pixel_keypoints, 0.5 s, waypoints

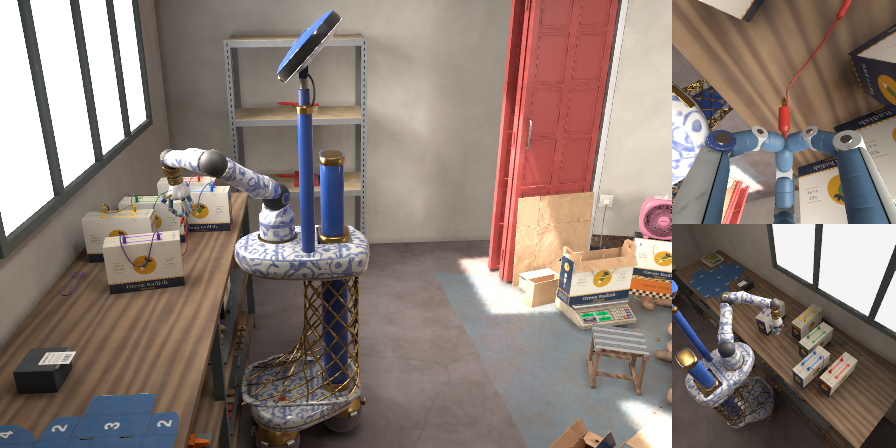R -612 -31 2439, 13 89 45, -52 -32 79, 0, tips 0 -8 133, 8 5 133, -6 4 131. Base. Camera 1039, -1 -93 -36

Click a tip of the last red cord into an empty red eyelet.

R335393481338435483336435479t500506496i492494494m505497496 B500500500
